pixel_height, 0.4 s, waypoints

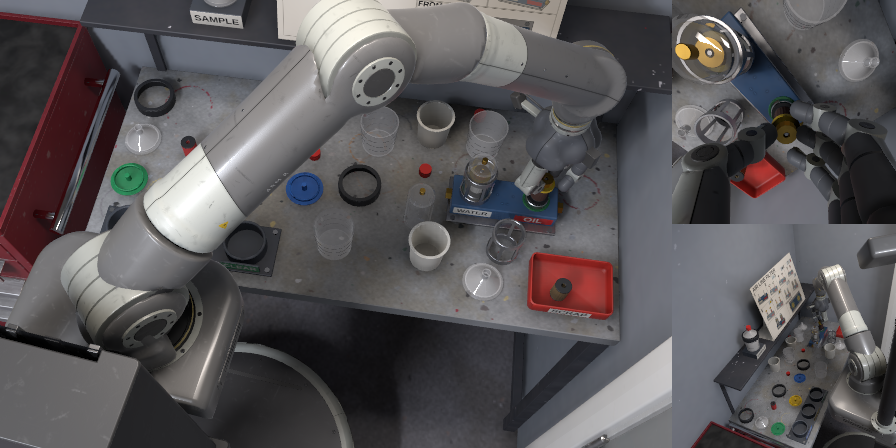R 344 1073 621, 5 100 3, 77 -6 64, 20, tips 0 -20 175, 30 15 176, 0 24 179, -30 15 176. Base. Camera 1199, -1 90 45, 100 1 0

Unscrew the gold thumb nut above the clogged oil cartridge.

R546177127500402501485t500507497i500500500m500489497r500500500 B500500500
